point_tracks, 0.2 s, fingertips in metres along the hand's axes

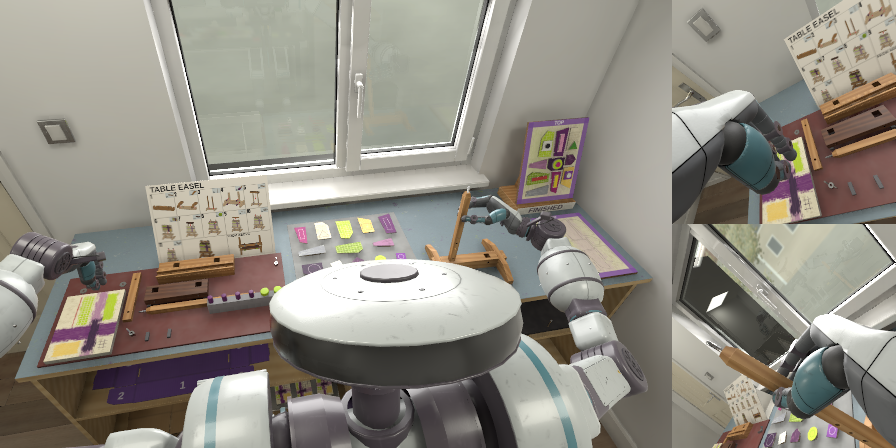R 414 -32 1284, -99 16 -3, -14 -75 64, 14, tips 21 41 153, 29 75 154, 6 75 154. L -633 154 1062, -2 75 66, 36 63 -69, 0, tips 18 -49 150, 33 -65 156, 4 -65 155. Base. Camera 1112, 2 -75 -67
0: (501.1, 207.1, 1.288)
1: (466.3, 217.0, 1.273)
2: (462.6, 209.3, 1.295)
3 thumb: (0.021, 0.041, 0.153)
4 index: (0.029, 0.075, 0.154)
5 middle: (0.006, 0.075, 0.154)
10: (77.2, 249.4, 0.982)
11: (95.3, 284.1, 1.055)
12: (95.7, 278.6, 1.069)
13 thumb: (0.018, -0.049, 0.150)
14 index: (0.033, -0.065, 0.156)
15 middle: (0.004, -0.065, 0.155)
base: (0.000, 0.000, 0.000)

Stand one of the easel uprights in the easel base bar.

0: (502.3, 205.7, 1.304)
1: (467.8, 212.4, 1.288)
2: (465.4, 208.0, 1.303)
3 thumb: (0.023, 0.074, 0.140)
4 index: (0.029, 0.053, 0.145)
5 middle: (0.006, 0.063, 0.149)
10: (77.1, 249.5, 0.982)
11: (95.2, 284.2, 1.055)
12: (95.7, 278.7, 1.068)
13 thumb: (0.019, -0.060, 0.147)
14 index: (0.032, -0.057, 0.153)
15 middle: (0.005, -0.061, 0.153)
